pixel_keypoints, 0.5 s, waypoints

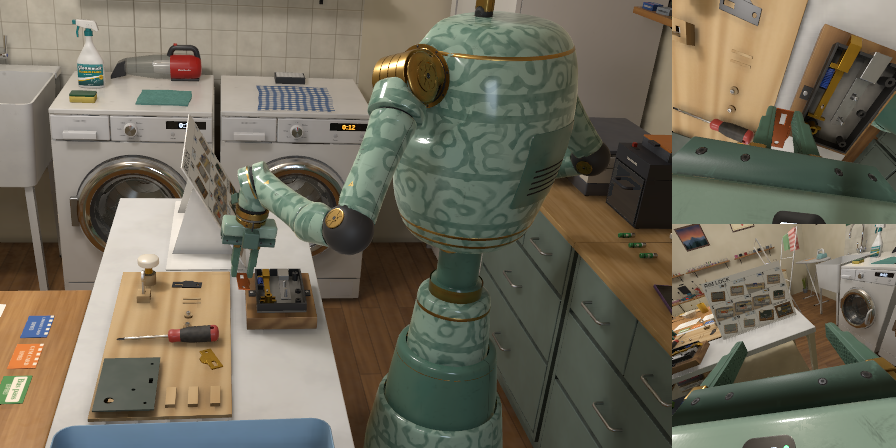R 201 -178 2143, -99 3 12, 10 -40 91, 110. L -202 101 1692, -20 89 42, 96 8 28, 23. Base. Camera 910, 6 -91 -41

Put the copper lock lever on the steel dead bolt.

R616399500 L448490539454562536438562540 B500500500
